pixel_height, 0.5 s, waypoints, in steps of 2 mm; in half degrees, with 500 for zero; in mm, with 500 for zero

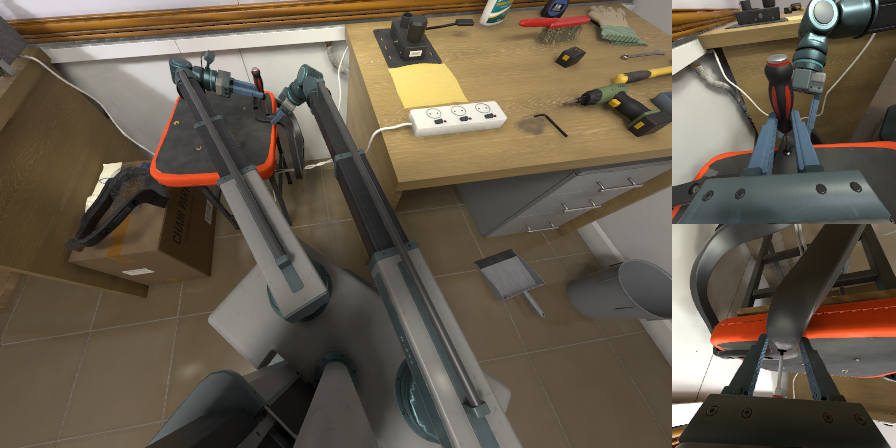R -232 619 786, -64 74 21, -27 4 -96, 47. L -272 524 794, 93 34 11, 11 1 -99, 20. Camera 1211, 0 89 45, 100 0 0

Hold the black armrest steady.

R276116296500502500491 L258090346500423497480
